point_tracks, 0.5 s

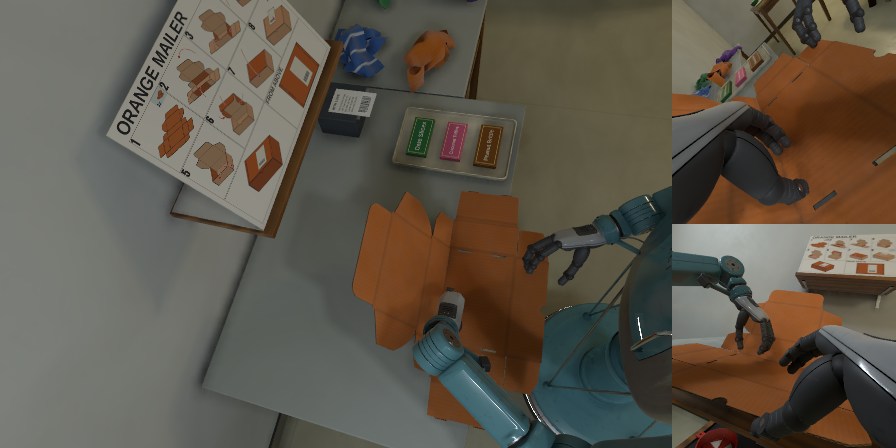R 456 107 1074, -41 79 46, -91 -35 -22, 71, tips 15 1 125, 21 87 125, 4 87 126. L 251 208 1076, 18 41 89, -22 90 -37, 45, tips 15 -17 124, 21 -77 125, 4 -77 125. Base. Camera 1906, -18 -41 -89
0: (580.3, 228.9, 1.019)
1: (561.9, 278.8, 1.084)
2: (527.7, 265.1, 1.063)
3: (0.015, 0.001, 0.125)
4: (0.021, 0.087, 0.125)
5: (0.004, 0.087, 0.126)
10: (452.2, 303.9, 0.968)
11: (448.4, 333.1, 1.064)
12: (452.5, 303.9, 1.088)
13: (0.015, -0.017, 0.124)
14: (0.021, -0.077, 0.125)
15: (0.004, -0.077, 0.125)
base: (0.000, 0.000, 0.000)

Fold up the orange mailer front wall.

0: (578.7, 234.6, 1.048)
1: (555.8, 282.3, 1.111)
2: (526.5, 268.0, 1.089)
3: (0.015, 0.007, 0.124)
5: (0.004, 0.087, 0.125)
10: (451.3, 305.9, 0.981)
11: (447.7, 334.7, 1.076)
12: (451.7, 305.6, 1.100)
13: (0.015, -0.016, 0.124)
